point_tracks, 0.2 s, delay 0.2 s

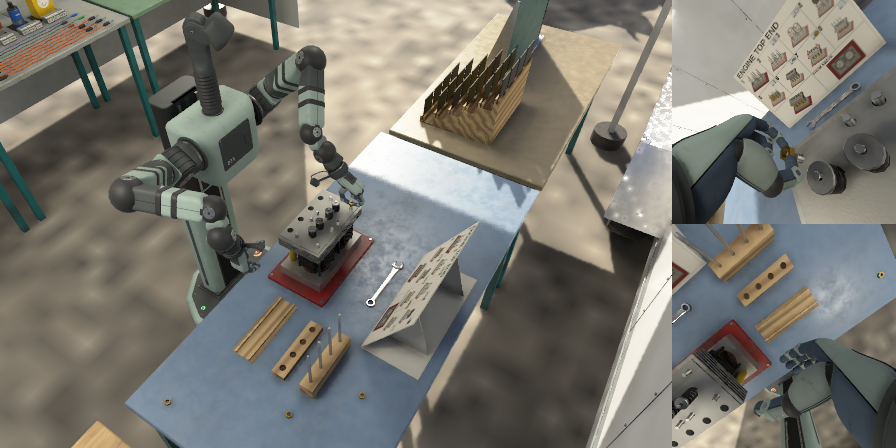R -215 85 1482, 45 -22 86, -27 89 37, 60, tips 12 3 105, 17 75 106, 3 76 105, -11 76 102. L 52 -62 1701, 1 68 74, -92 -28 27, 6, tips 16 -26 90, 16 -51 91, 5 -38 52, -9 -36 47. Base. Camera 1428, -1 -68 -74
0: (230.8, 266.0, 1.378)
1: (260.8, 240.9, 1.467)
2: (254.6, 265.9, 1.496)
3: (0.012, 0.003, 0.105)
4: (0.017, 0.075, 0.106)
5: (0.003, 0.076, 0.105)
6: (-0.011, 0.076, 0.102)
10: (351.8, 175.8, 1.612)
11: (347.4, 202.5, 1.704)
12: (355.1, 204.7, 1.697)
13: (0.016, -0.026, 0.090)
14: (0.016, -0.051, 0.091)
15: (0.005, -0.038, 0.052)
16: (-0.009, -0.036, 0.047)
base: (0.000, 0.000, 0.000)

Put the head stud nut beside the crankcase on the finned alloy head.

0: (230.7, 266.0, 1.378)
1: (260.8, 240.8, 1.467)
2: (254.5, 266.0, 1.496)
3: (0.012, 0.002, 0.105)
6: (-0.011, 0.077, 0.102)
10: (351.4, 176.8, 1.616)
11: (348.1, 203.6, 1.708)
12: (353.9, 205.3, 1.702)
13: (0.017, -0.035, 0.086)
14: (0.017, -0.043, 0.087)
16: (-0.009, -0.035, 0.047)
